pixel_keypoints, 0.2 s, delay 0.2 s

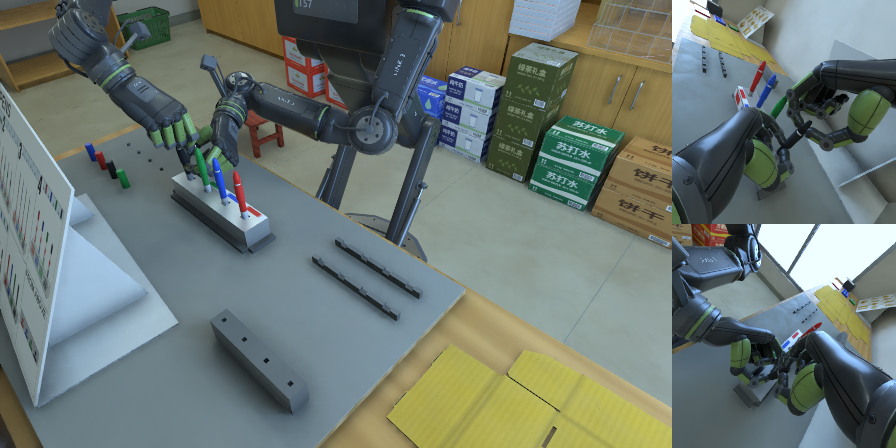R -282 -134 799, 7 71 70, 91 24 -34, 1, tips 18 35 106, 18 57 108, 6 45 63, -10 43 56, -22 41 51. L -283 -101 829, -73 67 -15, -60 -51 61, 0, tips 17 -36 106, 20 -56 109, 6 -45 62, -10 -43 56, -22 -42 51. Base. Camera 1361, -3 -75 -66

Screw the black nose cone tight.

R319294504341384504343390500t501509496i502490494m500499500r500500500l500500500 L397356501346414501350421501t502489494i502513491m500500500r500500500l501501500 B500500500
